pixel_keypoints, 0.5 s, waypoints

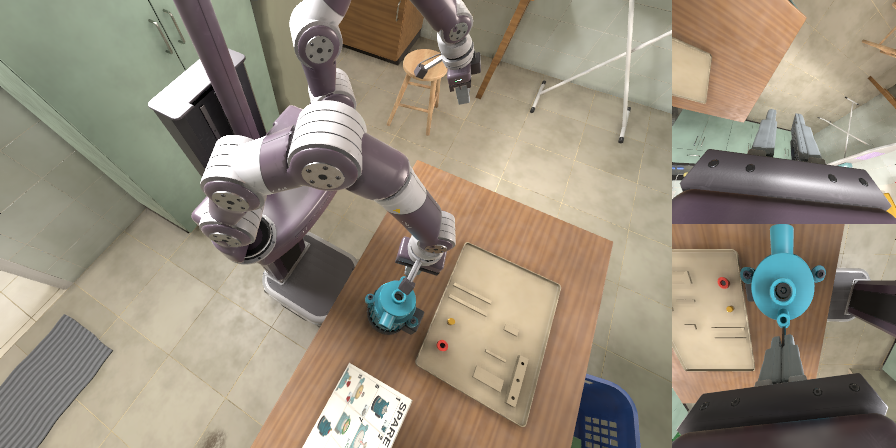R 186 112 745, 3 44 90, -94 -28 17, 5. L 344 -349 815, 46 32 83, 13 -95 29, 24. Base. Camera 1004, -3 -45 -89

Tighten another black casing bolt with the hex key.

R585540500577564506572570494 B500500500
